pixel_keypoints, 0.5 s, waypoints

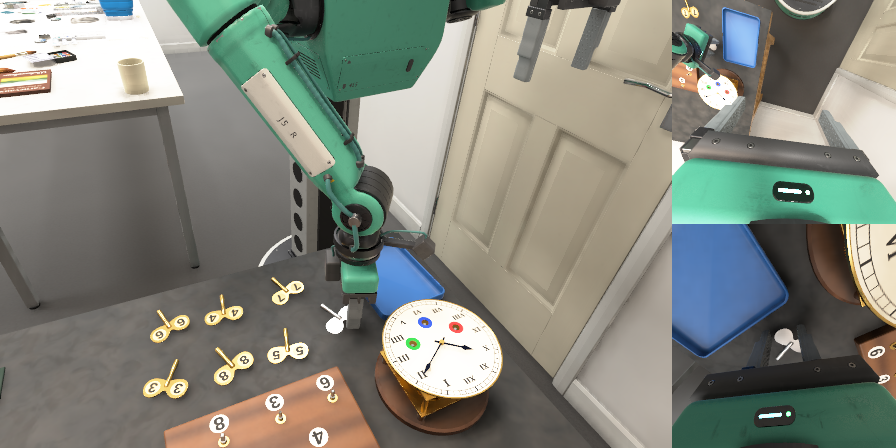R 25 135 676, -5 79 61, 6 61 -79, 38. L 289 -211 566, -4 79 61, 85 -28 43, 110. Camera 530, 4 -80 -60

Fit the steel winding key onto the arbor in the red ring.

R520543504514621482515635527 L752121500745253500683271500
